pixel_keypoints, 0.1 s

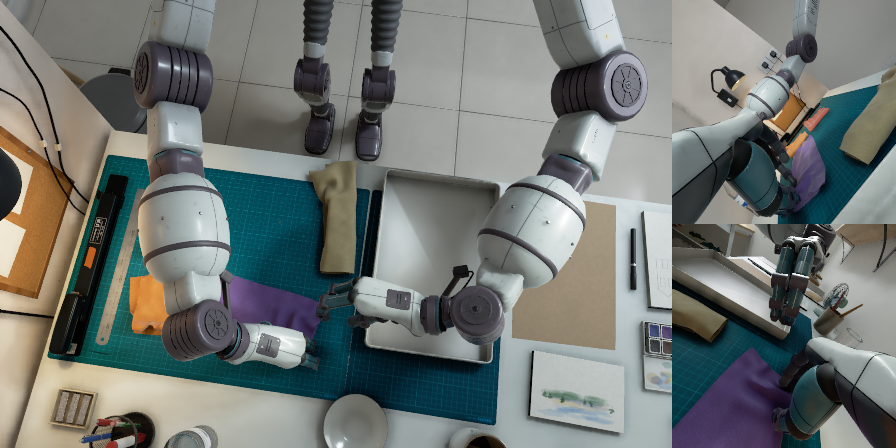R -101 242 984, -2 30 96, 96 26 -6, 39, tips 22 31 152, 30 88 154, 6 92 154. L 12 167 925, -57 40 72, 80 46 38, 39, tips 21 -28 153, 30 -88 154, 6 -88 155. Base. Camera 1038, 1 -29 -96

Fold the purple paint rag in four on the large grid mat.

R443674500436675500460685500t500505500i500497500m500497500 L546603500517640499494624501t500500500i500501500m500500500 B500500500
